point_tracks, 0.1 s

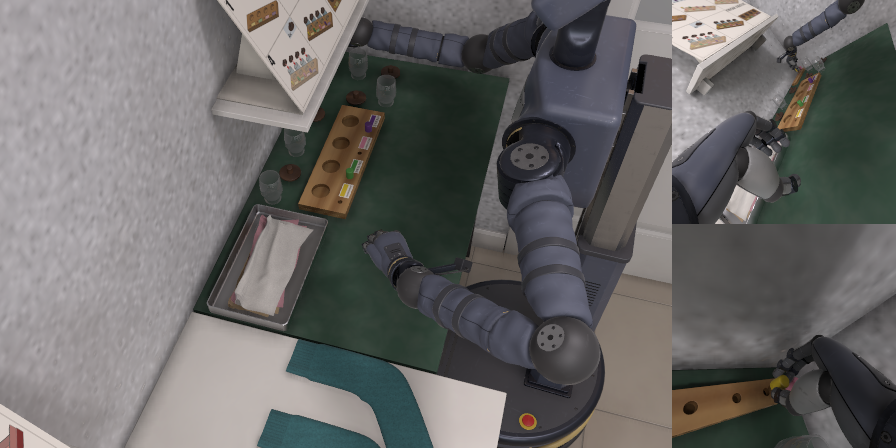R -20 -483 2047, -4 41 91, -57 -76 31, 11, tips 15 34 125, 24 60 126, 6 61 125, -10 42 56, -22 41 51. L 112 74 1477, -6 32 95, 31 91 -29, 40, tips 15 -19 124, 21 -74 125, 4 -74 126, -13 -75 122, -28 -77 110. Base. Camera 1372, -5 -61 -79
0: (329.6, 24.8, 1.937)
1: (331.2, 56.4, 2.042)
2: (325.0, 48.9, 2.052)
3: (0.015, 0.034, 0.125)
4: (0.024, 0.060, 0.126)
5: (0.006, 0.061, 0.125)
6: (-0.010, 0.042, 0.056)
7: (-0.022, 0.041, 0.051)
10: (398.4, 241.8, 1.364)
11: (394.7, 272.7, 1.469)
12: (385.1, 245.6, 1.486)
13: (0.015, -0.019, 0.124)
14: (0.021, -0.074, 0.125)
15: (0.004, -0.074, 0.126)
16: (-0.013, -0.075, 0.122)
17: (-0.028, -0.077, 0.110)
base: (0.000, 0.000, 0.000)

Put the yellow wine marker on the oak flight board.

0: (329.6, 23.9, 1.935)
1: (330.1, 54.3, 2.041)
2: (326.1, 49.4, 2.048)
3: (0.016, 0.048, 0.120)
4: (0.023, 0.053, 0.123)
5: (0.005, 0.054, 0.122)
6: (-0.010, 0.043, 0.056)
7: (-0.021, 0.041, 0.051)
10: (398.4, 241.9, 1.364)
11: (394.7, 272.7, 1.469)
12: (385.0, 245.7, 1.486)
13: (0.015, -0.020, 0.124)
15: (0.004, -0.074, 0.125)
17: (-0.027, -0.076, 0.109)
